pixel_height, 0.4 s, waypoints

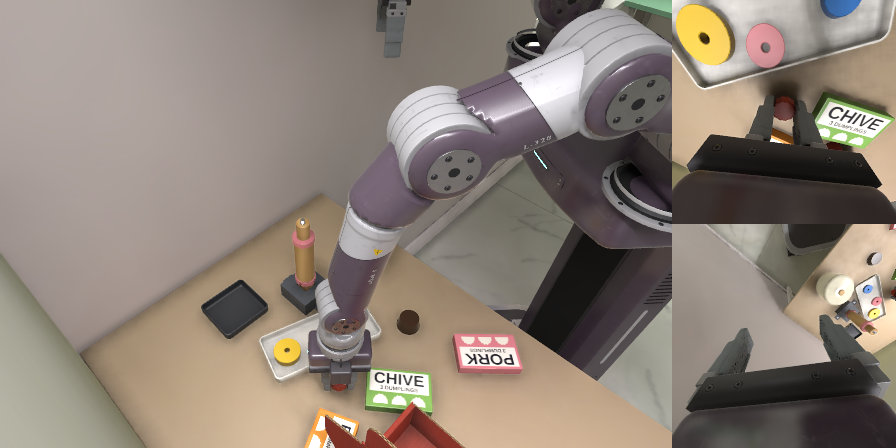R 100 377 841, 0 100 0, 7 0 -100, 94. L 15 755 364, 0 100 0, 100 0 3, 29. Base. Camera 783, 1 72 70, 100 -1 0

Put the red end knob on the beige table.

R387036406 L337380021500500500492 B500500500
